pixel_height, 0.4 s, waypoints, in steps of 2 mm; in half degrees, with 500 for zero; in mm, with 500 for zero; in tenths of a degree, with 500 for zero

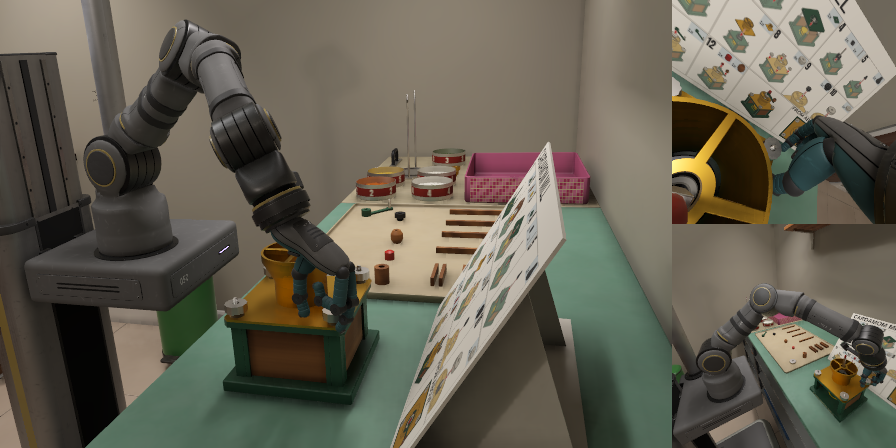R -32 289 604, -12 99 6, 83 13 -54, 24, tips 13 14 104, 12 65 105, 6 37 62. Base. Camera 1203, -2 29 96, 100 6 0

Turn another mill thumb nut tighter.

R328295467501500500499t500500500i501499500m500500500 B500500500
